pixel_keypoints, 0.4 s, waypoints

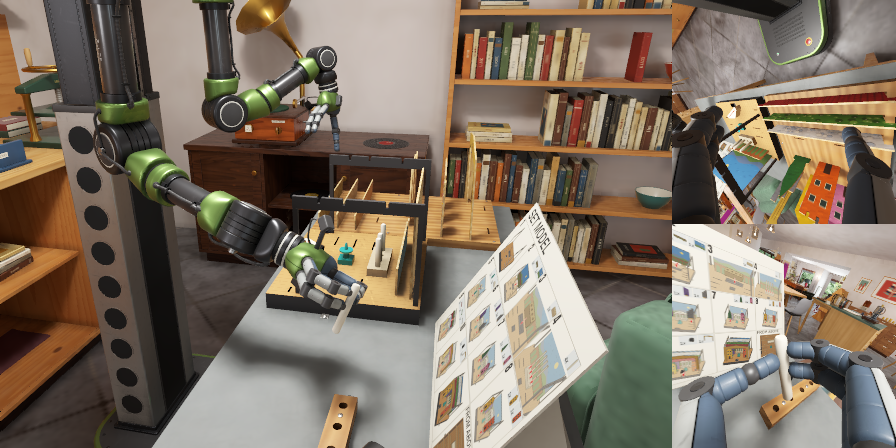R 23 113 731, 57 42 -71, -71 -19 -68, 7, tips 0 -13 129, 12 11 130, -12 11 130. L -34 -260 1515, -12 97 -20, 51 23 83, 126, tips 0 75 146, 12 -74 147, -12 -75 147. Base. Camera 529, 0 -93 -38

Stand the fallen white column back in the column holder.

R466635480514691464502697473t500502499i500497498m500497499 L492316500t500500500i500500500m500500500 B500500500
